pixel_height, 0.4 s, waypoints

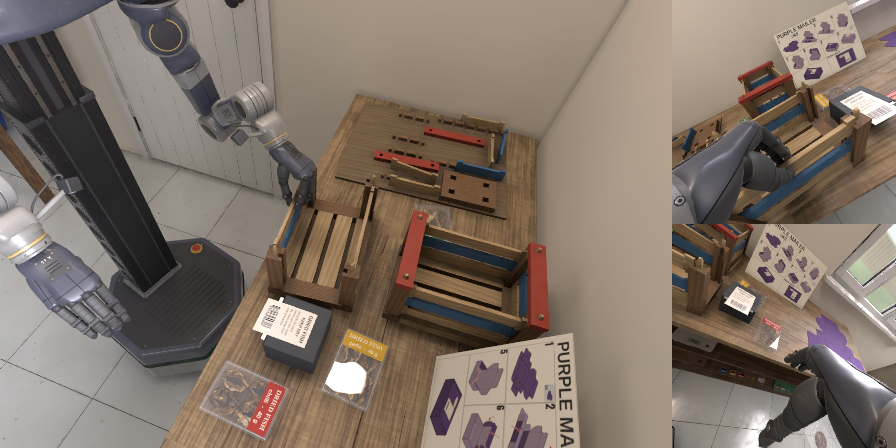R -376 633 306, 0 100 0, 82 0 -57, 96, tips 15 -12 123, 21 106 124, 4 106 125, -13 107 122, -28 104 102. L -55 669 591, -4 96 -29, -93 7 37, 3, tips 15 -37 125, 22 -56 126, 4 -54 126, -12 -51 122, -28 -51 110. Base. Camera 826, 5 78 62, 100 -6 0

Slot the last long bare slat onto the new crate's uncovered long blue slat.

R099300194500500500500 L293206139500500500497t499479492i498514494m500502499r500505498 B500500500
